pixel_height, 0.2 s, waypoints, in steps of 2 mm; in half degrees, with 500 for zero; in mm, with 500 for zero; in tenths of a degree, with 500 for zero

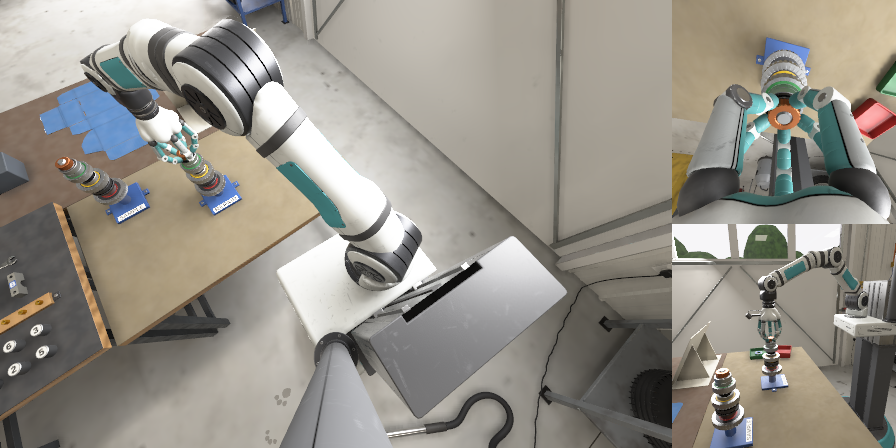R -456 592 478, 0 100 0, 100 0 -7, 33, tips 0 -24 145, 23 -8 146, 14 20 146, -14 19 146, -24 -7 146. Base. Camera 1644, 0 92 38, 100 0 0

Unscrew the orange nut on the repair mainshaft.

R182151527500449500485t500518490i474510484m485478484r516478484l527508483
